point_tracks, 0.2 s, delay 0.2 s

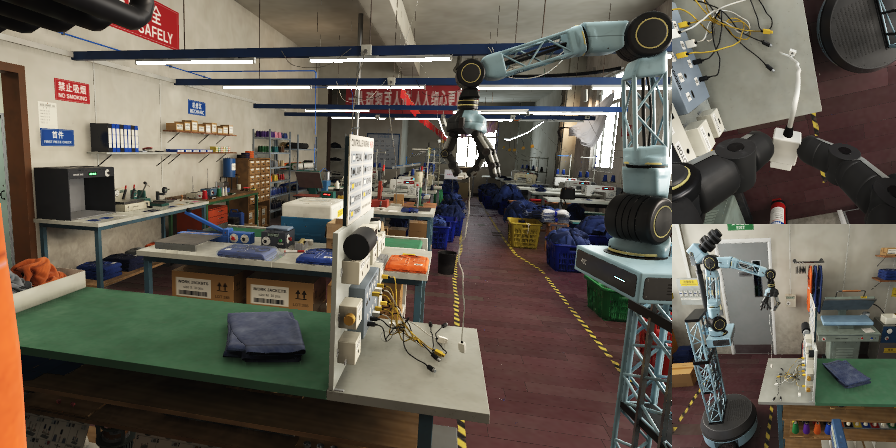R 387 -165 1456, -3 99 16, 87 10 -47, 17, tips 0 -20 176, 30 94 176, 0 20 177, -30 95 176. Base. Camera 702, 3 -99 -15
0: (465.2, 128.4, 1.437)
1: (456.4, 168.4, 1.464)
2: (468.5, 168.9, 1.447)
3: (0.000, -0.020, 0.176)
4: (0.030, 0.094, 0.176)
5: (0.000, 0.020, 0.177)
6: (-0.030, 0.095, 0.176)
base: (0.000, 0.000, 0.000)

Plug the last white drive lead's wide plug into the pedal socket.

0: (463.1, 131.9, 1.447)
1: (457.0, 171.6, 1.471)
2: (464.0, 171.9, 1.461)
3: (0.000, -0.010, 0.172)
4: (0.030, 0.093, 0.177)
5: (0.000, 0.007, 0.172)
